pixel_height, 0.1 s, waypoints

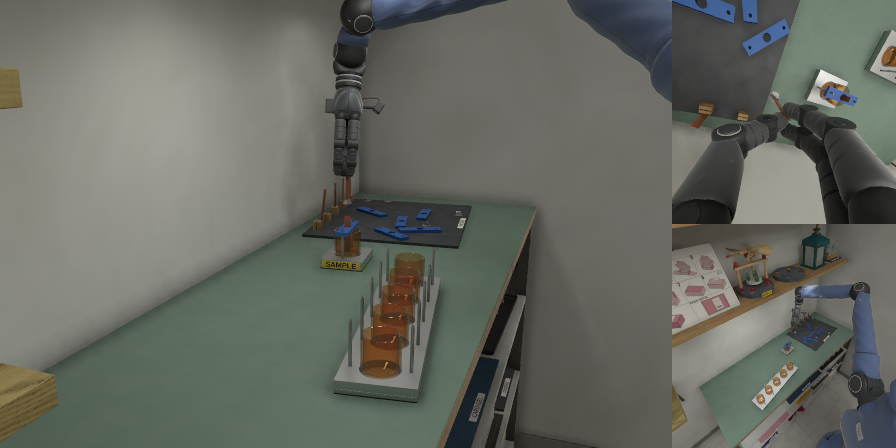R 19 244 1455, -5 96 -29, 4 -28 -96, 0, tips 0 -6 175, 15 7 178, -15 5 177. Base. Camera 415, 0 25 97, 100 0 0

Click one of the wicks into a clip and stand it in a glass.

R352164179499503500500t500502499i500497499m500499501 B500500500
